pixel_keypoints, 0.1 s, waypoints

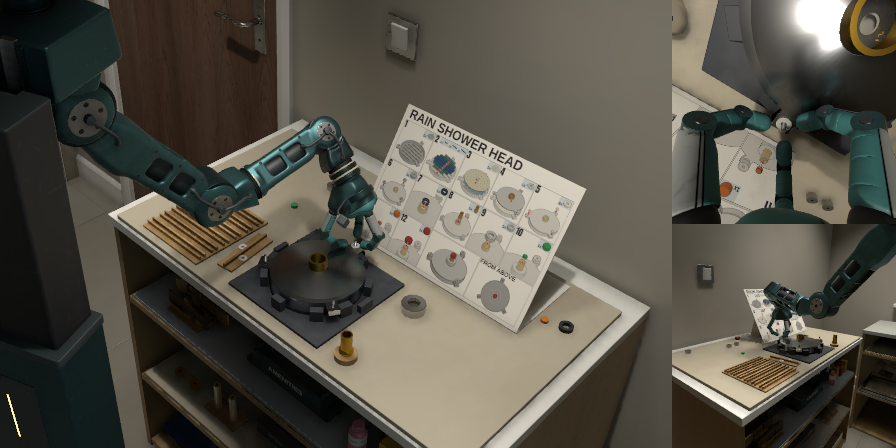R 40 41 1773, 7 82 57, -74 -34 57, 31, tips 0 -24 137, 21 12 137, -21 12 137. Base. Camera 1171, 3 -79 -61

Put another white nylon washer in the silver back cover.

R515443493527523494510511492t500501499i500500500m500500500 B500500500
